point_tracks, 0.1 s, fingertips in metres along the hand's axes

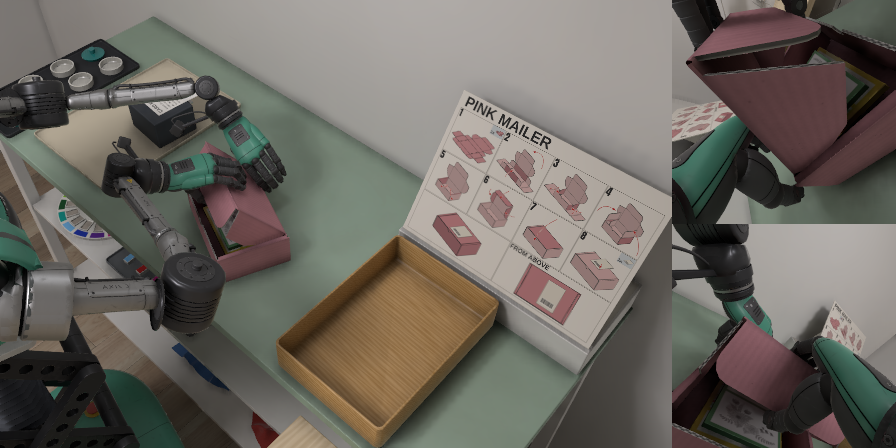R -229 -72 1407, 43 45 78, 81 -58 -12, 65, tips 15 7 124, 21 86 125, 4 86 125, -12 86 122, -28 87 109. L -159 -104 1530, 39 54 75, -41 -62 67, 60, tips 15 -9 125, 21 -84 126, 4 -84 125, -13 -85 122, -27 -87 109. Base. Camera 1947, 0 -66 -75
0: (185.2, 156.2, 1.313)
1: (204.6, 199.6, 1.412)
2: (237.7, 174.9, 1.402)
3 thumb: (0.015, 0.007, 0.124)
4 index: (0.021, 0.086, 0.125)
5 middle: (0.004, 0.086, 0.125)
6 ring: (-0.012, 0.086, 0.122)
7 little: (-0.028, 0.087, 0.109)
10: (234.7, 141.0, 1.440)
11: (256.1, 165.0, 1.556)
12: (268.6, 185.9, 1.503)
13 thumb: (0.015, -0.009, 0.125)
14 index: (0.021, -0.084, 0.126)
15 middle: (0.004, -0.084, 0.125)
16 ring: (-0.013, -0.085, 0.122)
17 little: (-0.027, -0.087, 0.109)
base: (0.000, 0.000, 0.000)

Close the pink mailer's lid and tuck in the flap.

0: (185.9, 156.9, 1.314)
1: (207.8, 198.2, 1.412)
2: (235.3, 177.8, 1.404)
3 thumb: (0.015, 0.012, 0.124)
4 index: (0.021, 0.084, 0.125)
5 middle: (0.004, 0.085, 0.125)
6 ring: (-0.012, 0.085, 0.122)
7 little: (-0.028, 0.082, 0.109)
10: (234.8, 141.2, 1.440)
11: (256.2, 165.0, 1.556)
12: (268.7, 186.1, 1.503)
14 index: (0.022, -0.085, 0.126)
